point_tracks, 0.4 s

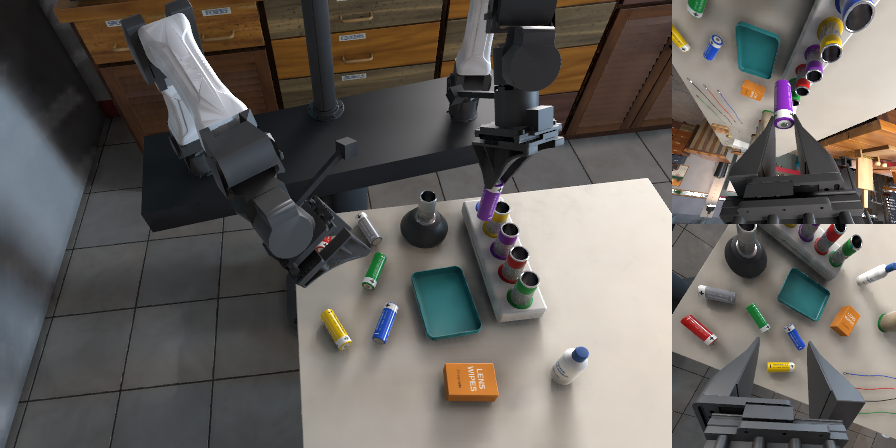R 29 22 719, 56 47 68, 45 52 -73, 60. L 245 -69 721, 15 93 35, 87 -29 39, 24. Camera 768, -7 -60 -80
0: (306.7, 197.6, 0.637)
1: (341.7, 224.0, 0.748)
2: (366.5, 252.0, 0.690)
10: (491.2, 99.3, 0.679)
11: (504.1, 175.0, 0.729)
12: (483.1, 182.1, 0.712)

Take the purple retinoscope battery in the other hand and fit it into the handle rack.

0: (283.9, 193.4, 0.633)
1: (318.0, 230.1, 0.740)
2: (339.3, 257.5, 0.679)
10: (512.2, 111.4, 0.694)
11: (528.5, 182.7, 0.743)
12: (508.9, 190.4, 0.733)
